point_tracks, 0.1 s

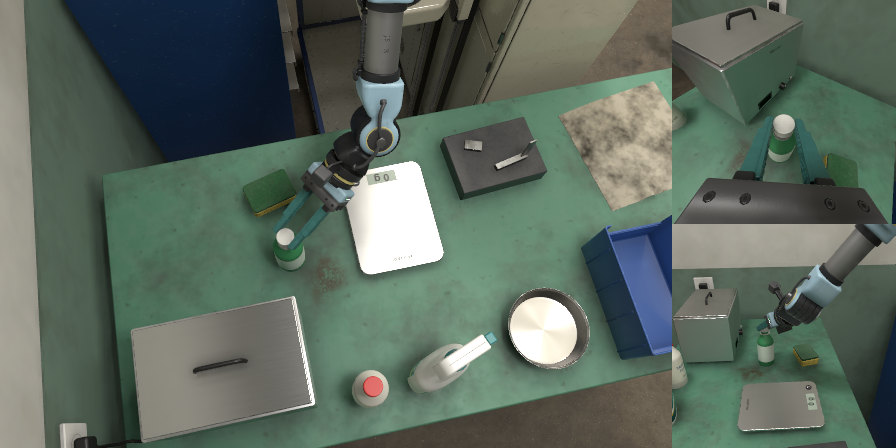R -85 19 1028, -61 70 38, -67 -71 24, 30. Camera 1128, 0 -32 -95
0: (327.7, 184.3, 0.982)
1: (295.8, 244.0, 1.022)
2: (277.3, 223.5, 1.034)

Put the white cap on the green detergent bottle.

0: (327.8, 185.2, 0.985)
1: (290.6, 238.7, 1.028)
2: (282.9, 230.2, 1.033)
